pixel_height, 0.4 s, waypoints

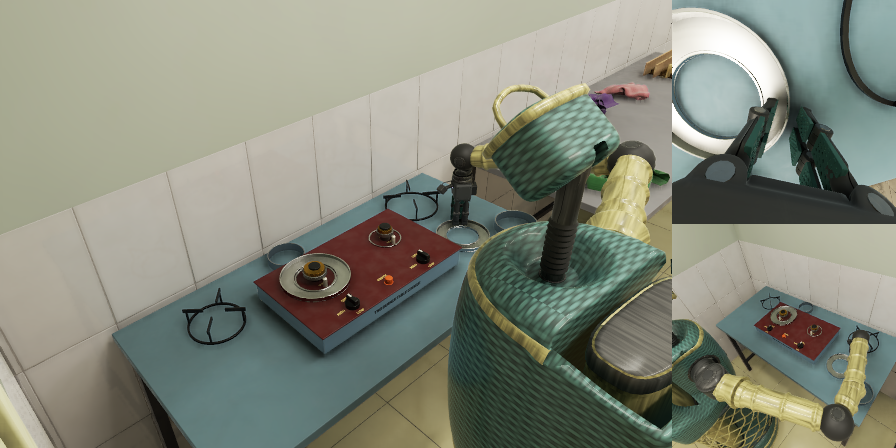R 367 1056 1587, 0 100 0, 3 0 100, 28. Base. Camera 1080, -3 56 83, 100 6 0

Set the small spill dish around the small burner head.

R458216024500500500472 B500500500
